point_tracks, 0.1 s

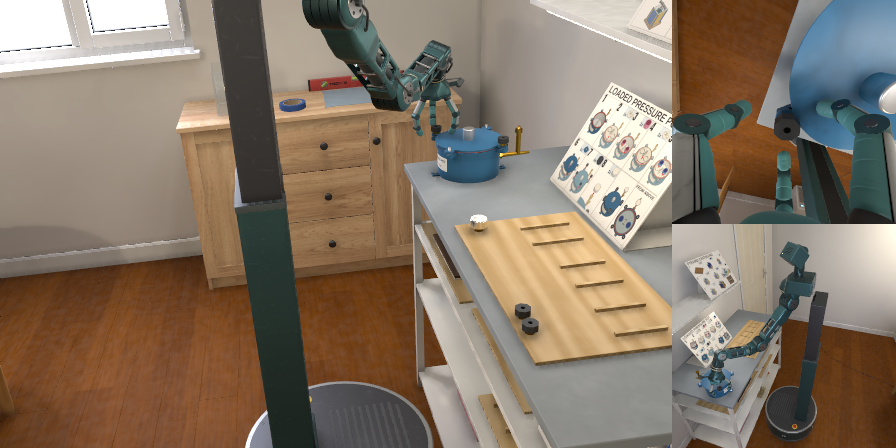R 293 -286 2012, 7 89 45, -3 45 -89, 86, tips 0 -51 152, 45 26 152, -44 25 153. Base. Camera 782, -8 -89 -45
0: (433.6, 86.9, 1.958)
1: (432.1, 121.0, 2.059)
2: (435.5, 132.4, 1.965)
3: (0.000, -0.051, 0.152)
4: (0.045, 0.026, 0.152)
5: (-0.044, 0.025, 0.153)
base: (0.000, 0.000, 0.000)

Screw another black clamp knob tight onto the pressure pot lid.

0: (434.0, 86.7, 1.958)
1: (427.7, 122.6, 2.047)
2: (440.9, 130.4, 1.976)
3: (0.000, -0.039, 0.152)
4: (0.034, 0.020, 0.152)
5: (-0.034, 0.019, 0.153)
